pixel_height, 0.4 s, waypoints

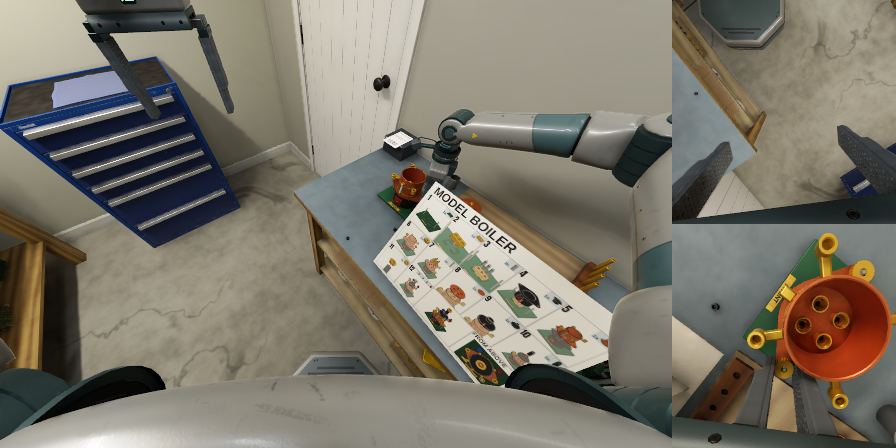R 307 571 535, 0 100 0, 43 0 90, 21. L -278 214 436, 0 100 0, -99 0 -16, 128. Base. Camera 657, 0 81 59, 100 0 0

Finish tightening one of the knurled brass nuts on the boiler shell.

R423198077500547500479 L190107443500500500500
